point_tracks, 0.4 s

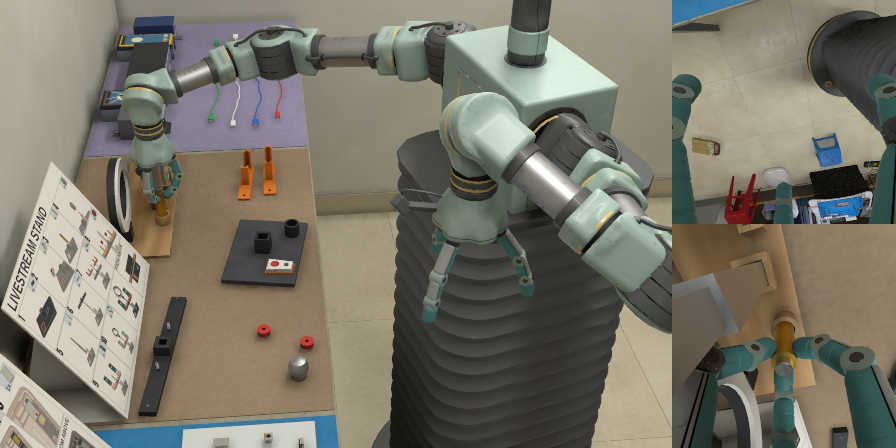R -381 -64 1932, 1 81 59, 76 37 -53, 15, tips 0 -16 145, 14 8 145, -13 7 145. L 173 76 1208, 1 81 59, -35 -55 76, 142, tips 0 82 147, 71 -41 147, -71 -41 147. Base. Camera 1959, -1 -81 -59
0: (150.3, 145.3, 1.861)
1: (152.1, 190.5, 1.941)
2: (163.1, 196.3, 1.922)
3: (0.000, -0.016, 0.145)
4: (0.014, 0.008, 0.145)
5: (-0.013, 0.007, 0.145)
10: (470.5, 206.5, 1.138)
11: (437.4, 245.7, 1.270)
12: (492.8, 317.7, 1.146)
13: (0.000, 0.082, 0.147)
14: (0.071, -0.041, 0.147)
15: (-0.071, -0.041, 0.147)
base: (0.000, 0.000, 0.000)

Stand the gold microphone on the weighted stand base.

0: (150.0, 143.5, 1.859)
1: (150.8, 188.2, 1.940)
2: (163.8, 195.2, 1.918)
3: (0.000, 0.012, 0.127)
4: (-0.020, -0.012, 0.116)
5: (0.019, -0.011, 0.117)
10: (470.6, 206.4, 1.137)
11: (437.5, 245.5, 1.270)
12: (492.9, 317.6, 1.146)
